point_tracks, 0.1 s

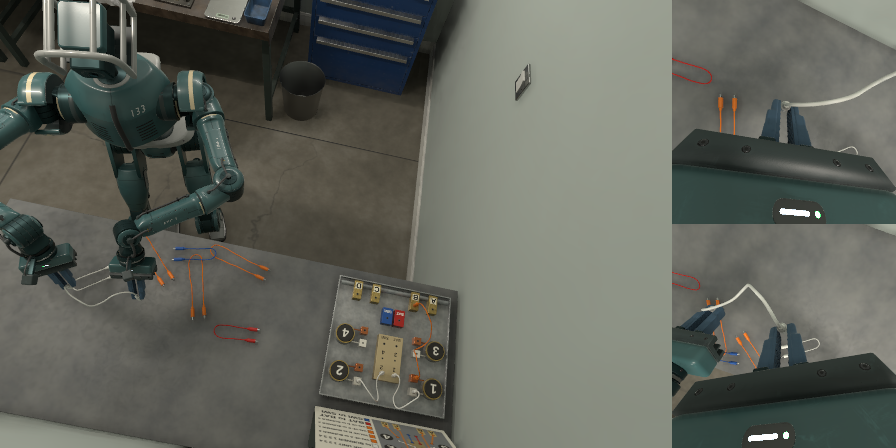R -716 157 1093, 1 68 73, -92 29 -26, 11. L -574 204 1189, -10 86 51, -99 -6 -11, 11. Base. Camera 2203, 12 -41 -91
0: (42.7, 253.9, 1.005)
1: (72.9, 280.1, 1.097)
2: (60.3, 283.9, 1.089)
10: (131.2, 259.7, 1.128)
11: (131.7, 293.1, 1.187)
12: (142.9, 293.5, 1.190)
base: (0.000, 0.000, 0.000)

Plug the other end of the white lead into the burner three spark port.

0: (48.3, 255.3, 1.016)
1: (78.1, 282.5, 1.104)
2: (70.3, 285.8, 1.098)
10: (138.2, 260.7, 1.125)
11: (140.9, 294.2, 1.184)
12: (148.2, 294.3, 1.187)
